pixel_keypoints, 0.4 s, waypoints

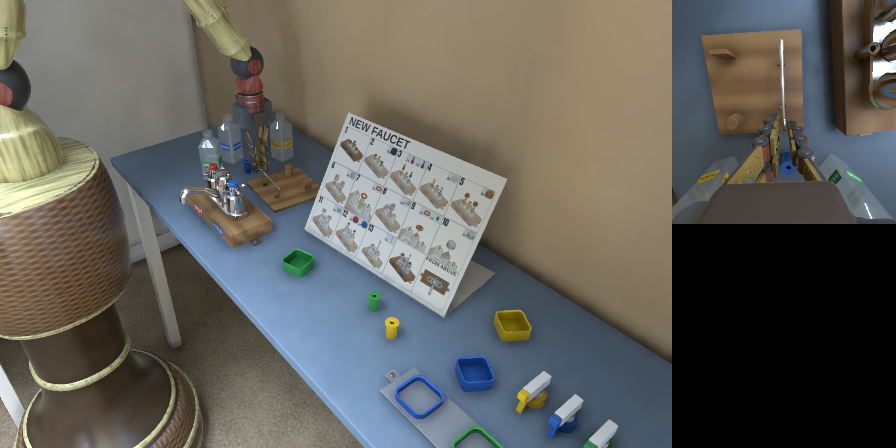R -208 -161 1496, 3 84 55, -85 32 -43, 11. Base. Camera 809, 0 -81 -59

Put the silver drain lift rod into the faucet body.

R422337438421386460414388463 B500500500
